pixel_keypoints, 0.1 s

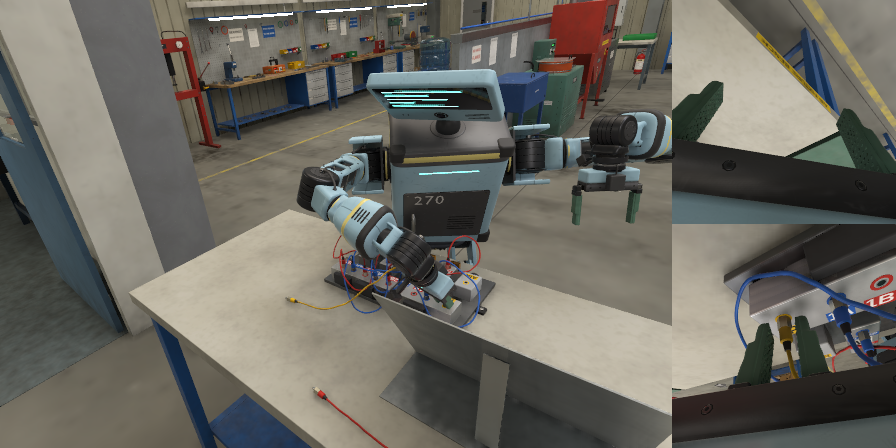R 258 183 940, 51 58 63, -56 -32 76, 23. L 647 -13 949, 8 96 27, 99 -4 -15, 110. Base. Camera 686, -10 -89 -45

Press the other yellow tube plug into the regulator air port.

R586572494 L769417500 B500500500
